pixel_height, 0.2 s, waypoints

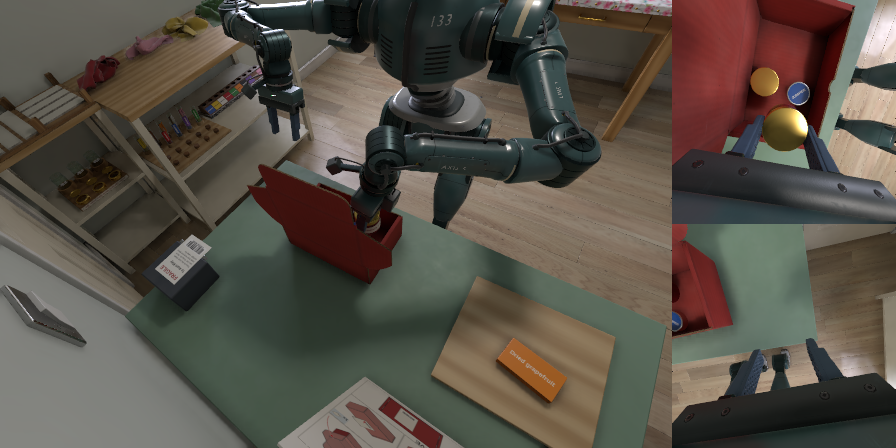R -209 544 723, -12 98 -17, -84 0 55, 60. L -6 571 438, -17 98 13, 56 -1 83, 53. Base. Camera 704, -11 80 59, 99 14 0

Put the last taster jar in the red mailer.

R285131159 L367227102500500500496 B500500500
